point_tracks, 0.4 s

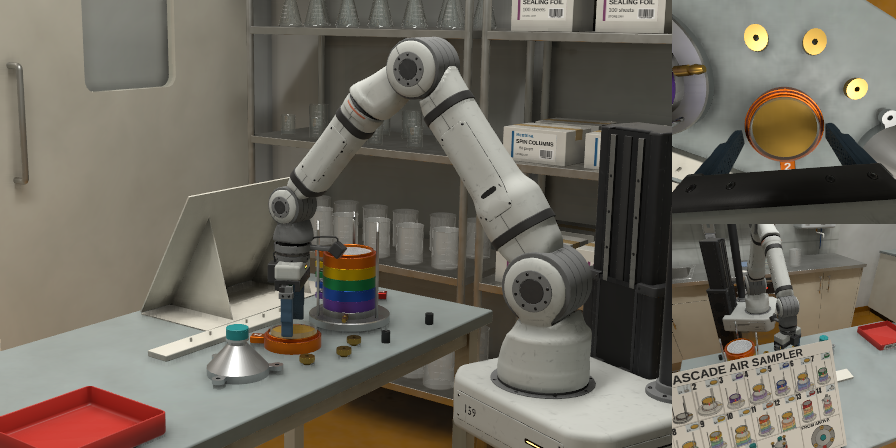R -81 183 1932, -1 98 20, -14 20 -97, 102. Base. Camera 621, 0 -98 -20
0: (291.8, 258.1, 1.908)
1: (297.7, 311.3, 1.991)
2: (285.7, 330.1, 1.873)
base: (0.000, 0.000, 0.000)

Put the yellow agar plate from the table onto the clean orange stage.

0: (291.9, 260.8, 1.909)
1: (296.9, 315.0, 1.984)
2: (286.5, 331.4, 1.883)
